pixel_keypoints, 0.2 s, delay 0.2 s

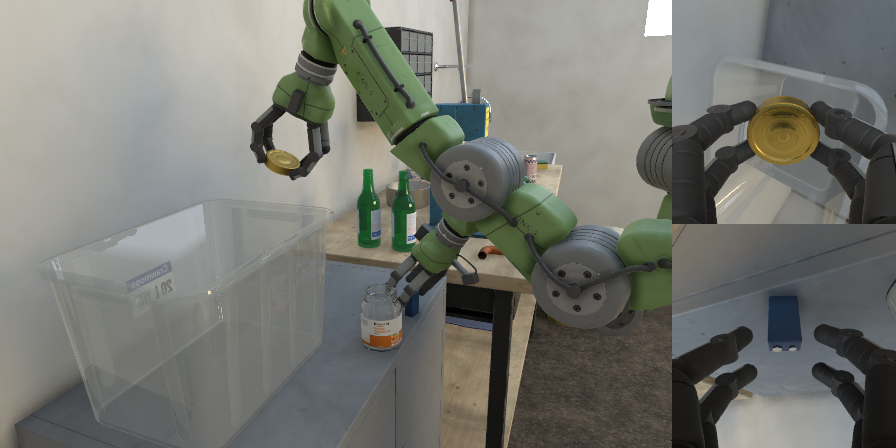R 142 128 1000, -40 69 60, -67 22 -71, 49, tips 18 -32 146, 18 32 147, -18 32 147, -18 -32 147. L -87 -105 838, -35 78 52, 88 46 -9, 42, tips 20 28 146, 18 -30 146, -18 -30 146, -18 29 146. Camera 469, -4 -96 -29

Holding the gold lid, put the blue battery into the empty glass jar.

R602535500578588496562602504t500506500i500494500m500494500r500506500 L470306500459413501435395500t499476491i503535486m503536486r503466487
